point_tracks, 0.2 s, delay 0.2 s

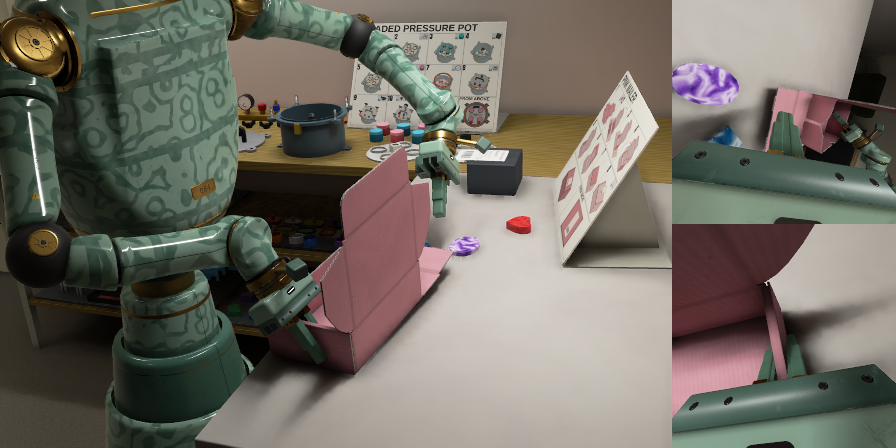R -22 196 1284, 58 81 8, -51 44 -74, 9. L 195 -26 1578, -5 93 -36, -44 -35 -83, 0. Base. Camera 1480, -8 -92 -38
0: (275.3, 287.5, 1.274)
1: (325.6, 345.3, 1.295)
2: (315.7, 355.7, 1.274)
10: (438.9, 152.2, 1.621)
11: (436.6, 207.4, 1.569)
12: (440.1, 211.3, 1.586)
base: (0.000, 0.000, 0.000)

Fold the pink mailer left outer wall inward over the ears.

0: (264.1, 303.6, 1.256)
1: (322.1, 351.7, 1.288)
2: (315.9, 361.4, 1.276)
10: (430.5, 155.5, 1.615)
11: (428.7, 211.1, 1.563)
12: (432.3, 214.9, 1.580)
